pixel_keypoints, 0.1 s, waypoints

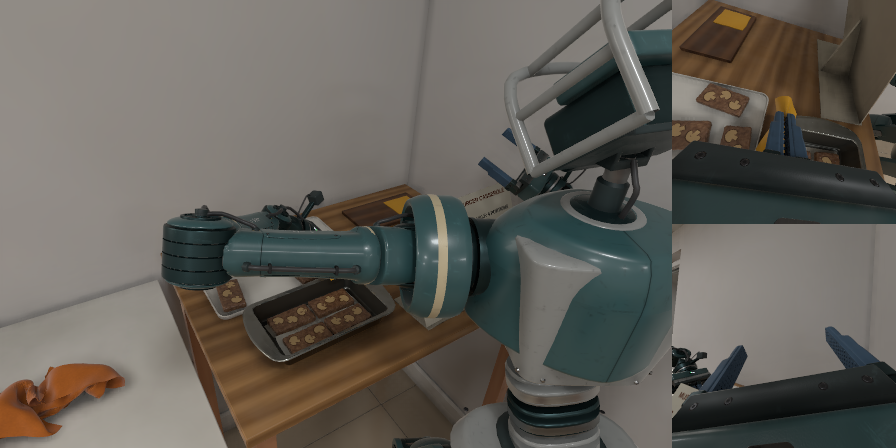R 351 -163 947, -76 -64 13, 61 -62 49, 110. L 14 61 984, 66 29 69, 54 46 -71, 4. Base. Camera 678, 2 -85 -53

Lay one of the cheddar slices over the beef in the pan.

R704438500 L462530474503553478500547473 B499500500
